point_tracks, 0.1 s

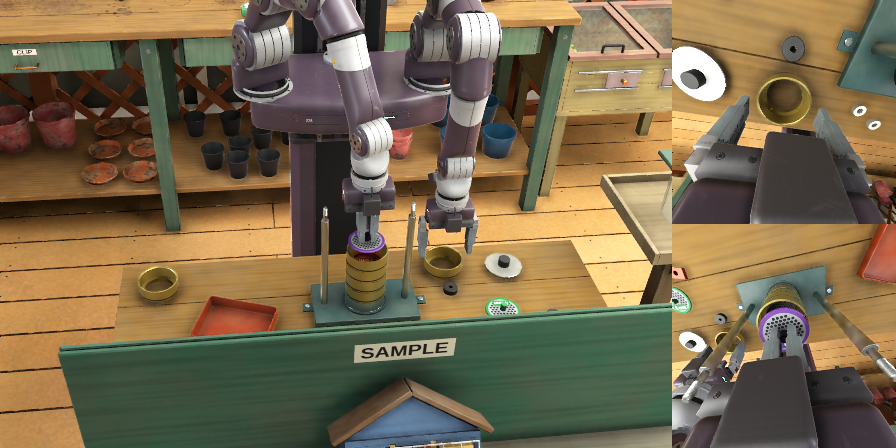R 60 20 1558, -1 79 61, -99 7 -10, 11. L 240 53 1734, -1 79 61, -99 6 -10, 94. Base. Camera 1168, 2 -79 -62
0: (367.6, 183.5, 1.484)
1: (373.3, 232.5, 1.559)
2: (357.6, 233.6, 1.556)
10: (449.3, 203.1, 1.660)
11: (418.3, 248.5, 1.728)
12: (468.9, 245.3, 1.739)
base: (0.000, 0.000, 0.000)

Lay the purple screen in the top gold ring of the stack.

0: (368.0, 184.4, 1.485)
1: (372.3, 233.5, 1.560)
2: (359.6, 234.4, 1.557)
10: (449.3, 204.1, 1.662)
11: (418.3, 249.4, 1.729)
12: (468.9, 246.3, 1.741)
